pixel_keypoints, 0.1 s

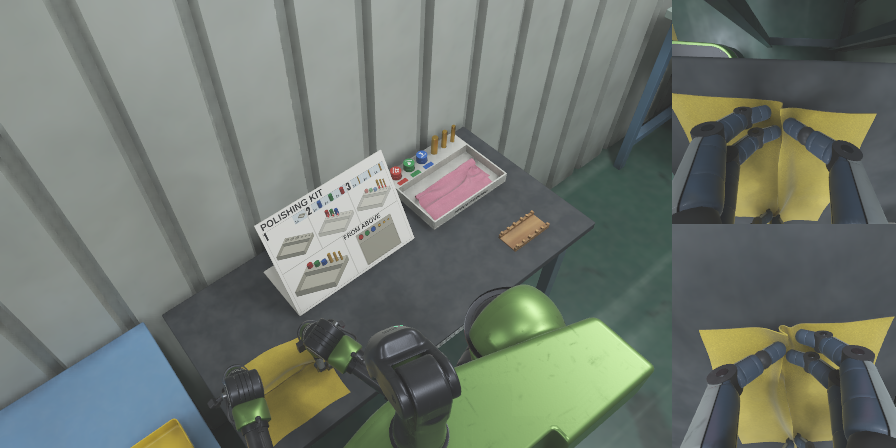R -46 355 1569, 8 62 78, 54 63 -55, 4, tips 0 -7 141, 12 21 145, -12 9 144. L -219 451 1511, 8 61 79, -54 -63 55, 6, tips 0 8 141, 12 -22 145, -12 -10 144. Base. Camera 2321, -8 -61 -78

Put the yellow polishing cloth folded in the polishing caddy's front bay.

R477667501479696500483703503t500505498i500491498m500495499 L403736501412759500414768503t500494498i500507498m500505499 B500500500
